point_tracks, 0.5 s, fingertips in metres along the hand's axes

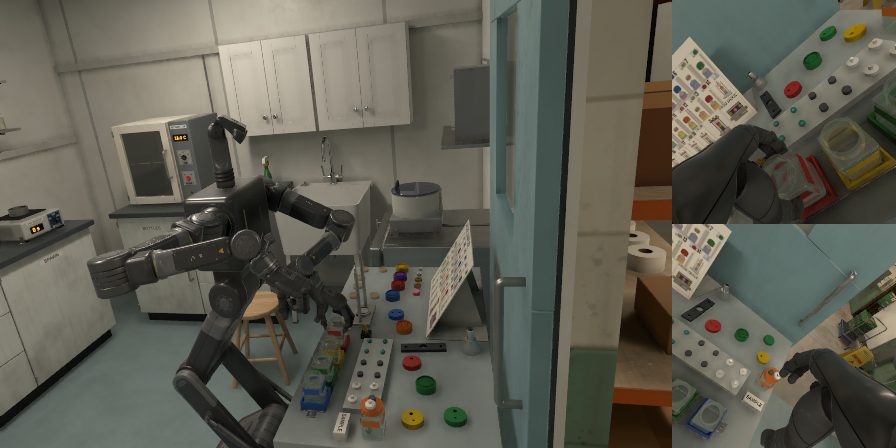R -84 223 1145, 10 94 32, 97 -3 -23, 68, tips 15 5 124, 24 88 125, 6 88 125, -10 40 66, -22 39 59. L 2 330 1507, 10 94 32, -97 2 26, 49, tips 15 -13 124, 24 -78 125, 6 -78 125, -10 -43 56, -22 -42 51. Base. Camera 867, -10 -94 -32
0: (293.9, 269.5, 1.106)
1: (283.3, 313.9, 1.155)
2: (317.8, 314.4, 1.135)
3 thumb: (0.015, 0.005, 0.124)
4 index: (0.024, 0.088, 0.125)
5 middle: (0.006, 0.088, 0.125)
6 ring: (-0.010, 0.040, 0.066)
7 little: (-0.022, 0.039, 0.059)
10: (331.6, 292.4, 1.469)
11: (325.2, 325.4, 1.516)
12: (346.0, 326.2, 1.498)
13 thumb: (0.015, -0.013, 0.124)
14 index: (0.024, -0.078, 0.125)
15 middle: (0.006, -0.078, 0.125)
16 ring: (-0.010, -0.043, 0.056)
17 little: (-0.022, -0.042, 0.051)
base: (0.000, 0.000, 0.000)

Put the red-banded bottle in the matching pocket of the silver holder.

0: (293.7, 269.4, 1.106)
1: (283.1, 313.8, 1.155)
2: (317.7, 314.3, 1.135)
4 index: (0.024, 0.089, 0.125)
6 ring: (-0.010, 0.040, 0.065)
7 little: (-0.021, 0.039, 0.059)
10: (332.1, 297.2, 1.474)
11: (328.0, 330.0, 1.520)
12: (344.2, 330.7, 1.506)
13 thumb: (0.015, -0.028, 0.122)
14 index: (0.023, -0.071, 0.124)
15 middle: (0.005, -0.071, 0.124)
16 ring: (-0.011, -0.042, 0.056)
17 little: (-0.021, -0.041, 0.052)
